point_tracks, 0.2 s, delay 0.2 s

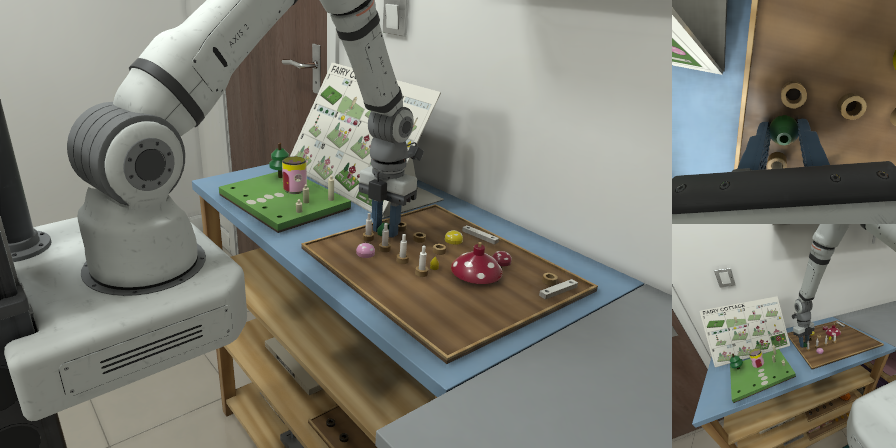R 103 8 1176, -1 90 44, 77 29 -57, 30. Base. Camera 1342, 1 -90 -44
0: (387.2, 172.8, 1.123)
1: (374.7, 223.4, 1.190)
2: (394.4, 230.4, 1.161)
base: (0.000, 0.000, 0.000)

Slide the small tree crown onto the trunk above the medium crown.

0: (385.0, 159.4, 1.117)
1: (378.2, 212.9, 1.176)
2: (386.3, 215.7, 1.164)
